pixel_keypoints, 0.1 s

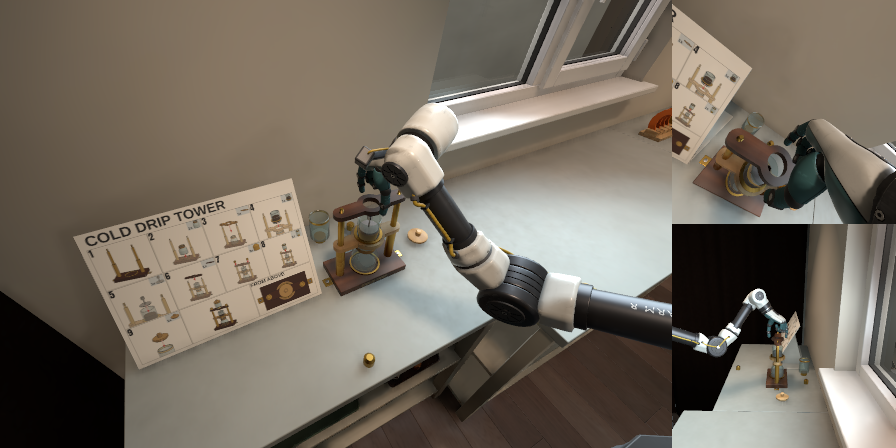R 79 -57 658, -1 73 68, -45 -62 65, 48, tips 15 3 124, 15 90 125, 6 43 74, -10 41 63, -22 40 57. Base. Camera 662, 1 -72 -69

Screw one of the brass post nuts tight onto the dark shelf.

R541378482544468481526440488t500499500i500500500m500500500r500500502l500500501
